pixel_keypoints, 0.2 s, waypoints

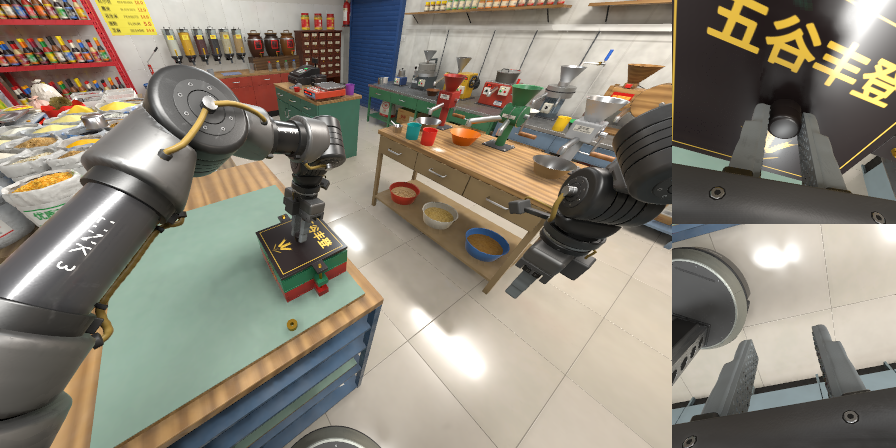R 366 118 442, 0 75 67, 84 -36 40, 46. L -102 29 618, -20 85 49, 69 48 -55, 24. Base. Camera 572, 0 -75 -66

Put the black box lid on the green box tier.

R725525497674600496691577498 L468458508464519518461514496 B500500500
